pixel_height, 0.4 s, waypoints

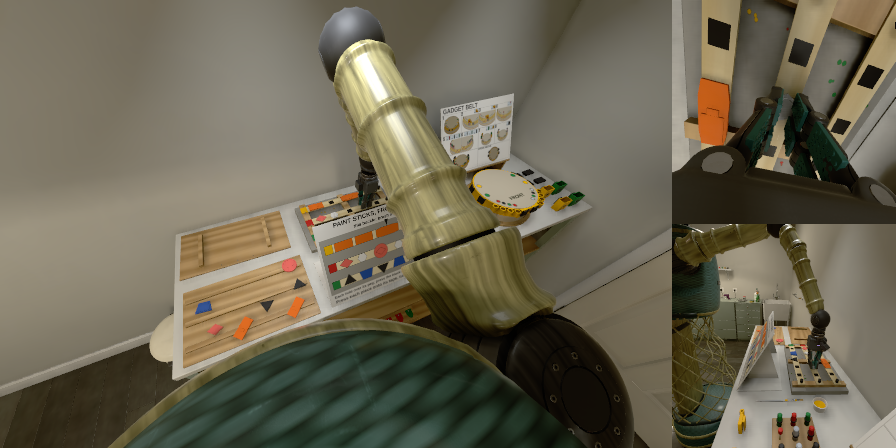R 128 753 761, 0 100 -1, 38 -1 -93, 14. Base. Head -27 50. Camera 819, 0 76 65, 100 0 0

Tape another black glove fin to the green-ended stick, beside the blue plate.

R360199093500500500500
